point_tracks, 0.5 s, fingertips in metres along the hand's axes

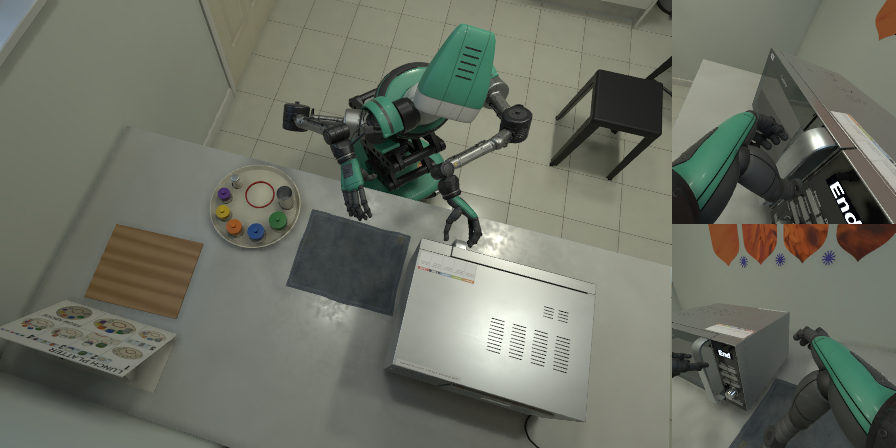R 114 -79 1334, 61 58 54, -16 76 -63, 96, tips 15 -36 107, 21 130 107, 4 130 108, -13 131 104, -31 125 83. L 382 50 1368, -23 96 16, -96 -25 10, 59, tips 15 -9 124, 21 -83 125, 4 -85 125, -12 -84 122, -27 -88 109. Base. Camera 1522, 0 -36 -93
0: (349.4, 171.4, 1.269)
1: (374.7, 183.5, 1.370)
2: (370.6, 211.1, 1.297)
3 thumb: (0.015, -0.036, 0.107)
4 index: (0.021, 0.130, 0.107)
5 middle: (0.004, 0.130, 0.108)
6 ring: (-0.013, 0.131, 0.104)
7 little: (-0.031, 0.125, 0.083)
10: (468.7, 201.8, 1.349)
11: (445.3, 235.9, 1.371)
12: (470.6, 242.4, 1.364)
13 thumb: (0.015, -0.009, 0.124)
14 index: (0.021, -0.083, 0.125)
15 middle: (0.004, -0.085, 0.125)
16 ring: (-0.012, -0.084, 0.122)
17 little: (-0.027, -0.088, 0.109)
base: (0.000, 0.000, 0.000)

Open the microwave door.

0: (349.4, 171.4, 1.269)
1: (374.7, 183.4, 1.371)
2: (370.6, 211.0, 1.298)
4 index: (0.022, 0.130, 0.107)
7 little: (-0.031, 0.125, 0.084)
10: (467.1, 206.7, 1.353)
11: (444.5, 240.8, 1.375)
12: (468.5, 246.9, 1.367)
13 thumb: (0.015, -0.012, 0.124)
14 index: (0.021, -0.082, 0.125)
15 middle: (0.004, -0.082, 0.125)
16 ring: (-0.013, -0.084, 0.122)
17 little: (-0.028, -0.085, 0.109)
